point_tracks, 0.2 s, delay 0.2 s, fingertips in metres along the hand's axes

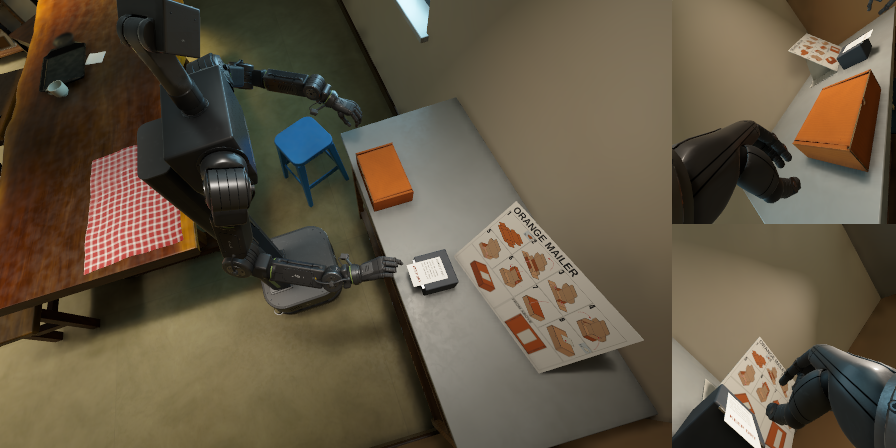R 189 132 996, 91 13 40, 40 -52 -75, 15, tips 13 20 104, 13 59 105, 5 37 63, -8 34 56, -18 33 50. L 67 -393 1257, 39 48 79, -85 -15 51, 20, tips 12 -23 104, 17 -56 105, 3 -56 105, -11 -56 102, -24 -58 92. Base. Camera 1119, -14 -42 -89
0: (361.8, 262.1, 0.948)
1: (392.4, 267.5, 1.009)
2: (398.5, 262.9, 0.983)
3 thumb: (0.013, 0.020, 0.104)
4 index: (0.013, 0.059, 0.105)
5 middle: (0.005, 0.037, 0.063)
6 ring: (-0.008, 0.034, 0.056)
7 little: (-0.018, 0.033, 0.050)
10: (340.5, 99.5, 1.163)
11: (347.5, 123.5, 1.267)
12: (356.4, 123.3, 1.246)
13 thumb: (0.012, -0.023, 0.104)
14 index: (0.017, -0.056, 0.105)
15 middle: (0.003, -0.056, 0.105)
16 ring: (-0.011, -0.056, 0.102)
17 little: (-0.024, -0.058, 0.092)
base: (0.000, 0.000, 0.000)

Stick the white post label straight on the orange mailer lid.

0: (362.7, 264.7, 0.950)
1: (394.3, 270.7, 1.006)
2: (400.4, 266.2, 0.977)
3 thumb: (0.013, 0.019, 0.105)
4 index: (0.013, 0.060, 0.105)
10: (340.5, 99.5, 1.162)
11: (347.5, 123.5, 1.267)
12: (356.4, 123.4, 1.246)
